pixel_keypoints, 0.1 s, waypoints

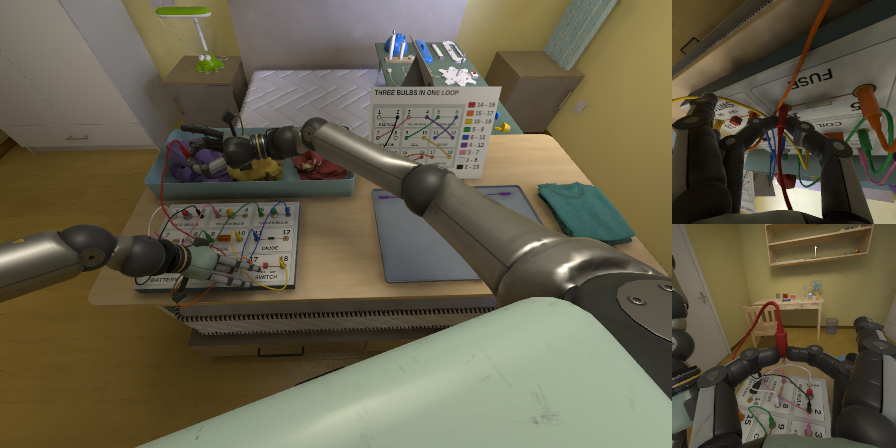R -337 -151 594, -97 19 -15, -25 -78 57, 5, tips 0 -13 129, 23 83 143, 0 9 130, -23 82 143. L -284 105 694, 32 20 93, -86 -36 37, 4, tips 0 9 143, 23 -80 144, 0 -12 146, -23 -85 142. Base. Head -19 54. Camera 685, 0 -59 -81

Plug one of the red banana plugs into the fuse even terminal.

R406388502352403506352396499t500502499i500501500m500496498r500500500 L357553507391557503395561507t500500498i500488493m500508495r500490492 B500499501 E500500
